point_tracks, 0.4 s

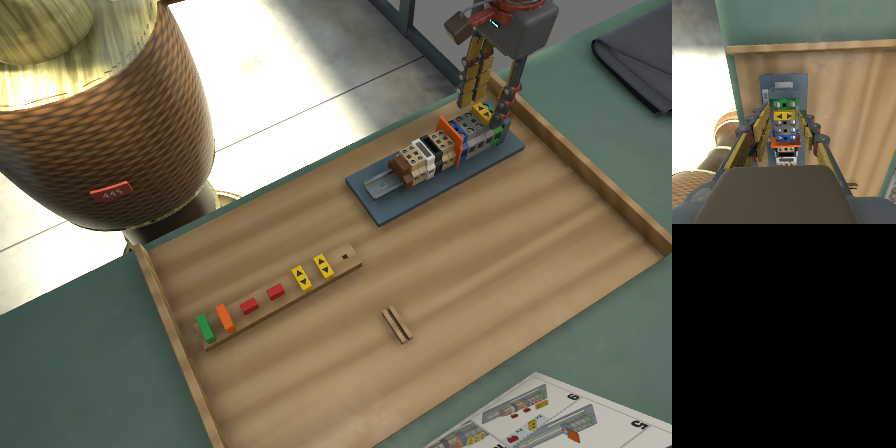R 220 -177 706, 6 49 87, 50 74 -45, 46. Camera 644, -5 -50 -87
0: (504.5, 35.0, 0.602)
1: (470.1, 89.1, 0.721)
2: (498.9, 117.0, 0.692)

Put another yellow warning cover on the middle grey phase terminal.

0: (481.9, 37.6, 0.564)
1: (449.7, 94.4, 0.683)
2: (479.1, 124.0, 0.653)
